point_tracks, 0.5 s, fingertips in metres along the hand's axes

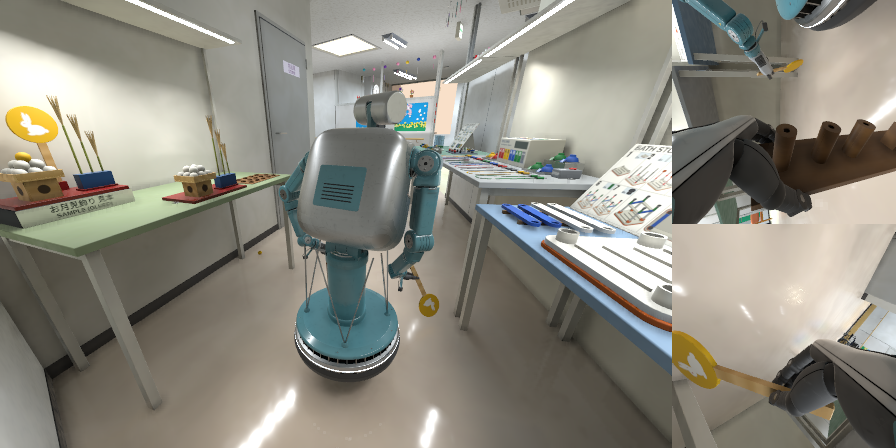R 444 298 1355, 94 25 25, -26 4 96, 2, tips 16 37 124, 23 54 126, 4 54 125. L -29 186 1513, 25 39 89, -96 -2 28, 71, tips 15 -4 125, 21 -93 125, 4 -86 126. Base. Camera 1036, -1 -93 -37
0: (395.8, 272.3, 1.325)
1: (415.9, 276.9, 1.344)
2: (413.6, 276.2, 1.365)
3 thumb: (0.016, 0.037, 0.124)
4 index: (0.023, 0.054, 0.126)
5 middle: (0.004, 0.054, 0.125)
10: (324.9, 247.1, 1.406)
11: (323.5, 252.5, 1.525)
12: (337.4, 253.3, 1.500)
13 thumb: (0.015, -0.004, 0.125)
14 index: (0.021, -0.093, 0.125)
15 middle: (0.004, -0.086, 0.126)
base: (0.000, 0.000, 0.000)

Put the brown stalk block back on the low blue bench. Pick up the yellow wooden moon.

0: (395.8, 272.3, 1.325)
1: (415.8, 276.8, 1.345)
2: (413.7, 276.2, 1.364)
3 thumb: (0.018, 0.058, 0.116)
4 index: (0.020, 0.040, 0.120)
5 middle: (0.005, 0.048, 0.122)
10: (324.8, 247.0, 1.406)
11: (324.6, 252.5, 1.523)
12: (336.2, 253.2, 1.501)
13 thumb: (0.017, -0.025, 0.123)
14 index: (0.020, -0.076, 0.125)
15 middle: (0.004, -0.085, 0.126)
base: (0.018, 0.043, -0.281)
